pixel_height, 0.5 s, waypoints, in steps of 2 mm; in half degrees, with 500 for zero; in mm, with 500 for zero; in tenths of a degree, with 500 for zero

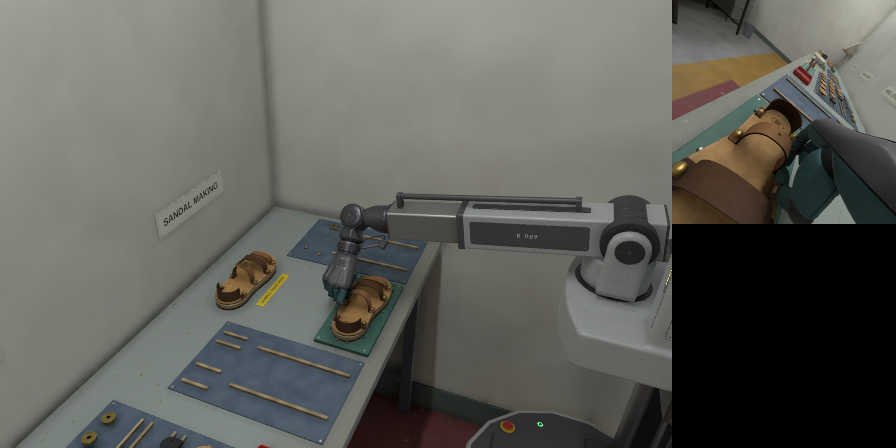R 20 921 1140, 0 100 0, -39 0 -92, 0, tips 18 37 104, 19 56 104, 7 32 73, -8 29 68, -16 31 59. Base. Camera 1758, 0 51 86, 100 0 0

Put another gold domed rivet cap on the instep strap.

R344303418500500500500t501498500i500502501m500500500r500500499l501500501 B500500500
